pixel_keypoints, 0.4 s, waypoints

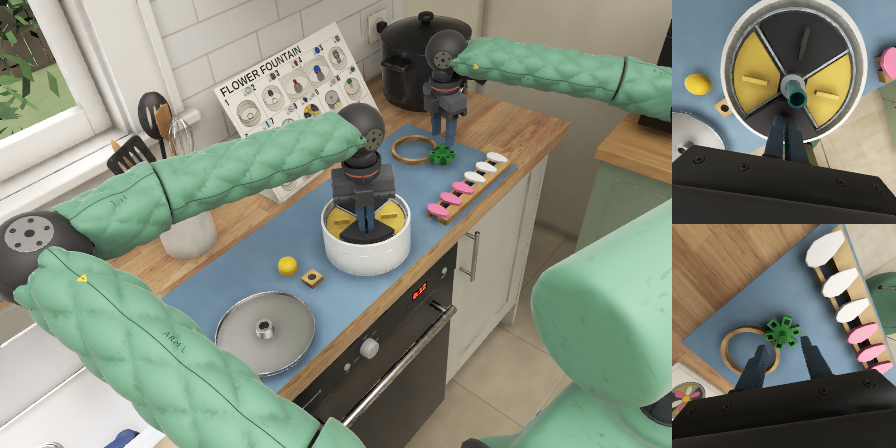R 254 -210 1260, 10 74 66, 42 58 -70, 46. L 58 -2 1017, 10 74 66, 99 -10 -4, 5. Camera 799, -10 -74 -67

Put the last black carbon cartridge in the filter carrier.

R607298499599358497612375501 L526436514534508513524510513
